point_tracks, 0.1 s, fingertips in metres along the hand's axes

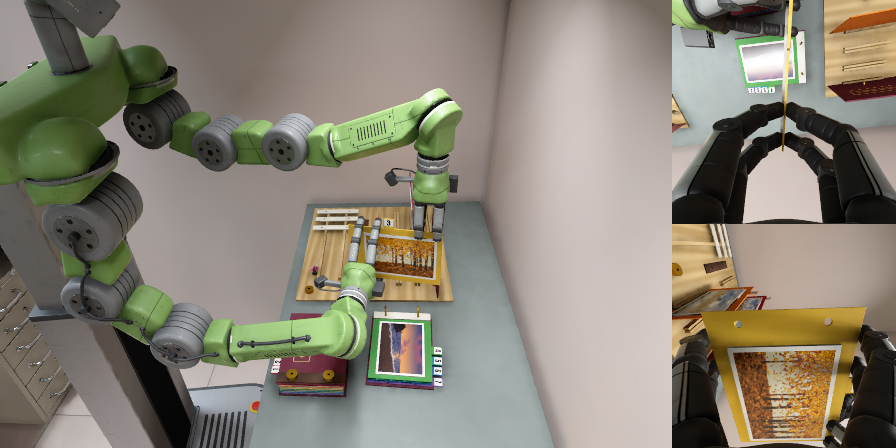R 77 61 1051, 28 -55 79, -8 -83 -56, 126, tips 18 -78 145, 18 79 144, -18 78 144, -18 -78 144. L 192 20 975, 6 84 54, 26 -53 81, 0, tips 19 7 146, 18 -6 146, -18 -6 146, -18 6 146. Base. Camera 904, -7 -82 -57
0: (356.8, 285.9, 0.957)
1: (371.0, 275.5, 1.092)
2: (368.4, 223.1, 1.011)
3 thumb: (0.018, -0.078, 0.145)
4 index: (0.018, 0.079, 0.144)
5 middle: (-0.018, 0.078, 0.144)
6 ring: (-0.018, -0.078, 0.144)
10: (430.7, 180.8, 0.911)
11: (428.4, 230.0, 0.983)
12: (427.4, 235.3, 0.967)
13 thumb: (0.019, 0.007, 0.146)
14 index: (0.018, -0.006, 0.146)
15 middle: (-0.018, -0.006, 0.146)
16 ring: (-0.018, 0.006, 0.146)
base: (0.000, 0.000, 0.000)

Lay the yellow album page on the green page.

0: (357.0, 285.9, 0.957)
1: (371.2, 275.5, 1.092)
2: (368.6, 223.2, 1.010)
3 thumb: (0.018, -0.082, 0.142)
4 index: (0.018, 0.078, 0.144)
5 middle: (-0.018, 0.077, 0.144)
6 ring: (-0.018, -0.080, 0.143)
10: (430.9, 180.9, 0.911)
11: (428.5, 230.0, 0.983)
12: (427.5, 235.4, 0.967)
13 thumb: (0.019, -0.005, 0.139)
14 index: (0.018, 0.012, 0.137)
15 middle: (-0.018, 0.012, 0.136)
16 ring: (-0.018, -0.013, 0.136)
